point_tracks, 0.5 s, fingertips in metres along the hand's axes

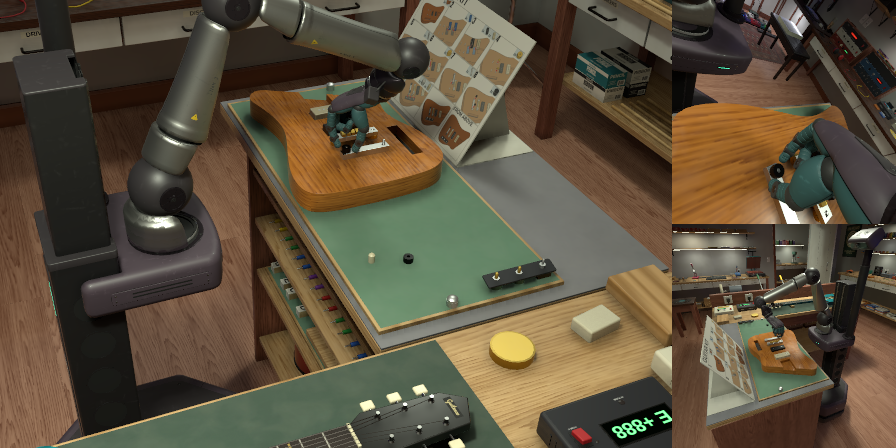R 21 -161 1755, -2 81 59, -90 -28 35, 13, tips 15 27 124, 15 66 126, 7 44 74, -10 41 66, -22 39 60. Base. Camera 1831, 2 -81 -58
0: (347.4, 89.3, 1.685)
1: (353.0, 145.0, 1.749)
2: (338.1, 141.0, 1.761)
3 thumb: (0.015, 0.027, 0.124)
4 index: (0.015, 0.066, 0.126)
5 middle: (0.007, 0.044, 0.074)
6 ring: (-0.010, 0.041, 0.066)
7 little: (-0.022, 0.039, 0.060)
base: (0.000, 0.000, 0.000)

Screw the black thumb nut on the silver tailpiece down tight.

0: (348.2, 89.8, 1.687)
1: (353.6, 144.8, 1.753)
2: (337.8, 142.5, 1.759)
3 thumb: (0.016, 0.026, 0.124)
5 middle: (0.007, 0.044, 0.075)
7 little: (-0.021, 0.039, 0.060)
